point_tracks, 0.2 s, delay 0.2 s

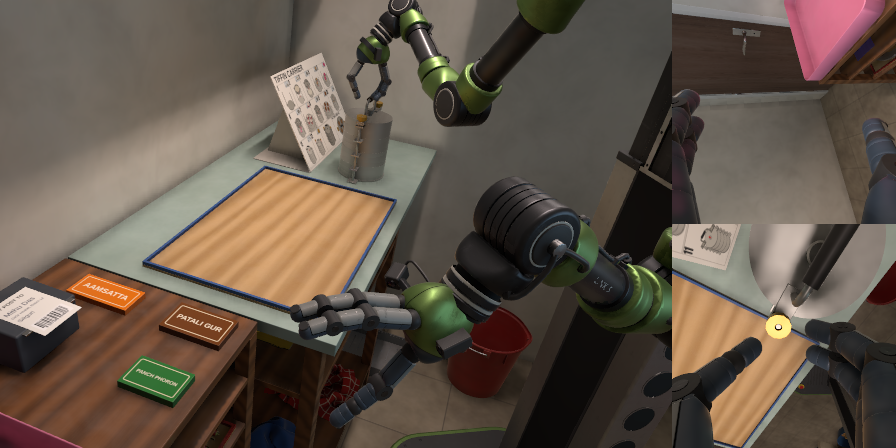R 86 -359 1459, -12 86 49, 96 -2 28, 35, tips 0 -27 145, 12 25 147, -12 25 146. L -7 140 504, -90 38 -20, 20 78 59, 126, tips 0 75 145, 12 -74 147, -12 -74 147. Base. Camera 663, 12 -86 -49
0: (372.7, 48.7, 1.400)
1: (356.5, 92.7, 1.452)
2: (375.3, 93.6, 1.467)
3: (0.000, -0.027, 0.145)
4: (0.012, 0.025, 0.147)
5: (-0.012, 0.025, 0.146)
10: (436.5, 318.1, 0.527)
11: (342.1, 413.7, 0.547)
12: (310.4, 318.4, 0.461)
13: (0.000, 0.075, 0.145)
14: (0.012, -0.074, 0.147)
15: (-0.012, -0.074, 0.147)
base: (0.000, 0.000, 0.000)

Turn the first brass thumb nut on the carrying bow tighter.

0: (370.3, 57.8, 1.404)
1: (354.4, 101.5, 1.455)
2: (372.8, 101.9, 1.472)
10: (436.6, 317.9, 0.527)
11: (342.2, 413.4, 0.547)
12: (310.4, 318.2, 0.461)
